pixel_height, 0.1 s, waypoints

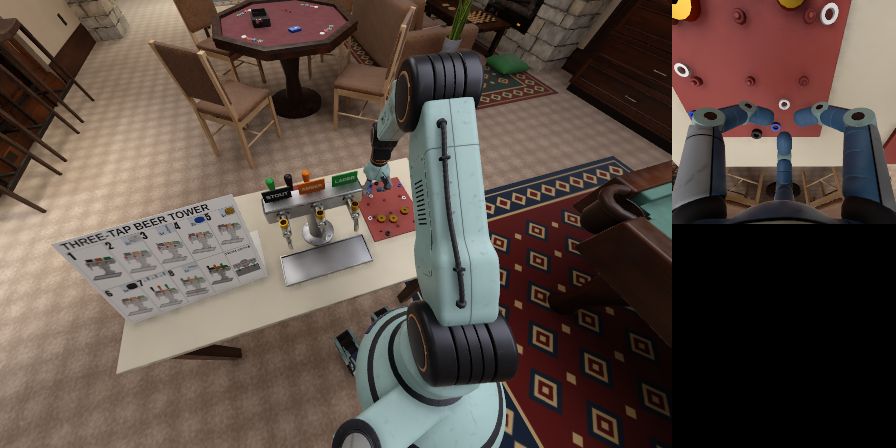R 146 688 587, 0 100 0, -98 0 22, 25, tips 0 -21 133, 17 11 132, -17 11 132. Base. Camera 741, 0 85 53, 100 0 0

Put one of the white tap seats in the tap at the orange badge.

R372189050500499500501t500500500i500500500m500500500
